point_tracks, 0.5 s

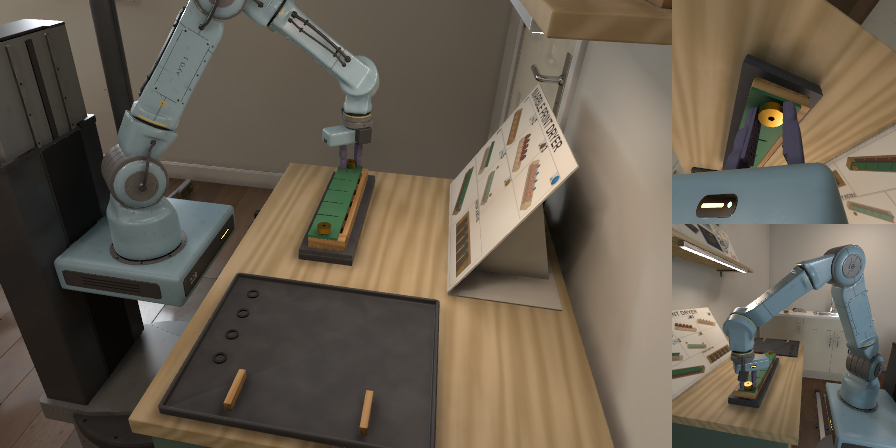R 45 -149 1210, -2 85 53, 90 -21 39, 26. Base. Camera 575, 2 -85 -53
0: (356.4, 110.6, 1.147)
1: (345.5, 161.3, 1.201)
2: (362.6, 158.1, 1.219)
base: (0.000, 0.000, 0.000)

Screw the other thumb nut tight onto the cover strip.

0: (356.2, 113.5, 1.137)
1: (350.4, 161.7, 1.206)
2: (357.6, 164.0, 1.195)
